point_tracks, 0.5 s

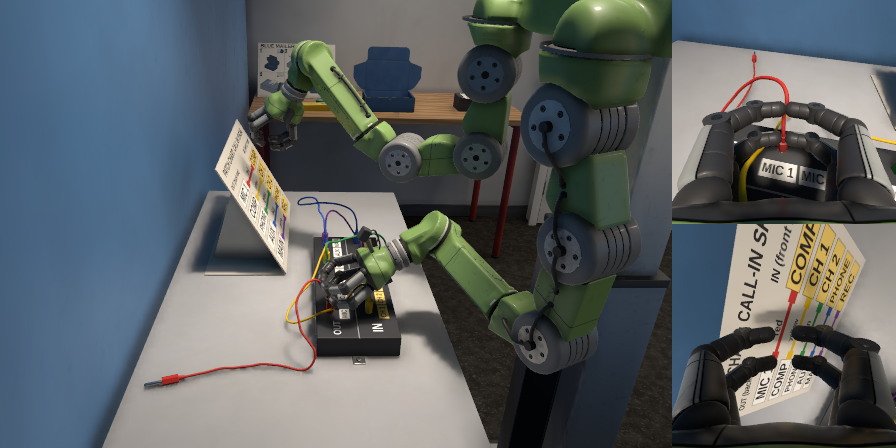R -179 -202 1395, -49 69 53, 84 22 50, 15, tips 18 -16 130, 18 16 131, -18 16 130, -18 -16 131. L -26 134 1085, -89 45 -1, -23 -43 87, 0, tips 18 8 131, 18 -6 131, -18 -10 130, -18 9 130. Base. Camera 678, 3 -90 -43
0: (285.2, 104.4, 1.331)
1: (257.6, 140.7, 1.386)
2: (270.3, 144.7, 1.404)
3: (0.018, -0.016, 0.130)
4: (0.018, 0.016, 0.131)
5: (-0.018, 0.016, 0.130)
6: (-0.018, -0.016, 0.131)
10: (376.3, 263.9, 1.087)
11: (320.5, 288.7, 1.094)
12: (322.6, 294.2, 1.076)
13: (0.018, 0.008, 0.131)
14: (0.018, -0.006, 0.131)
15: (-0.018, -0.010, 0.130)
16: (-0.018, 0.009, 0.130)
base: (0.000, 0.000, 0.000)

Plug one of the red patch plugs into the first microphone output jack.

0: (284.7, 104.6, 1.332)
1: (257.2, 140.8, 1.387)
2: (269.8, 144.9, 1.404)
4: (0.018, 0.015, 0.130)
5: (-0.018, 0.016, 0.131)
10: (376.4, 265.2, 1.088)
11: (320.9, 290.3, 1.095)
12: (322.9, 295.8, 1.078)
13: (0.018, 0.005, 0.127)
14: (0.018, -0.001, 0.126)
15: (-0.018, -0.003, 0.126)
16: (-0.018, 0.003, 0.126)
